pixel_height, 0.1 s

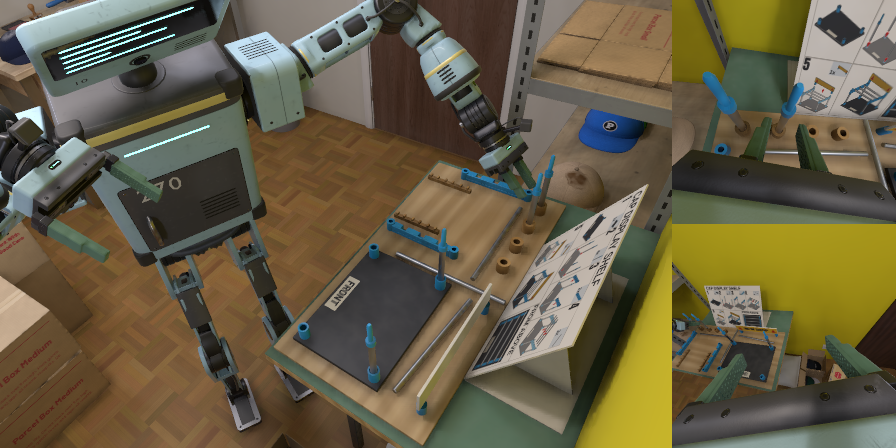R -321 427 467, 78 57 -27, -30 -5 -95, 110. L 367 805 888, 50 70 -51, -71 0 -70, 35. Base. Camera 937, -7 70 71, 99 10 0

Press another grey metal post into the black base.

R126220510 L527191125500500500500 B500500500
